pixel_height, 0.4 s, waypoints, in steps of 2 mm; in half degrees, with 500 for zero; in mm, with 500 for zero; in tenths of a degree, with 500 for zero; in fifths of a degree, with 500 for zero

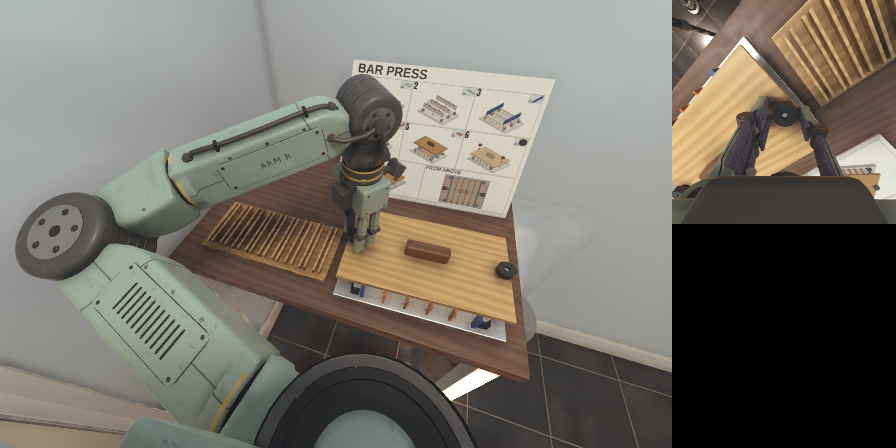R 40 420 336, 0 100 -1, -53 1 85, 38. Base. Head 14 50. Camera 1343, 0 76 65, 100 0 0

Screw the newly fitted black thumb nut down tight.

R355232462500418500500 B500500500
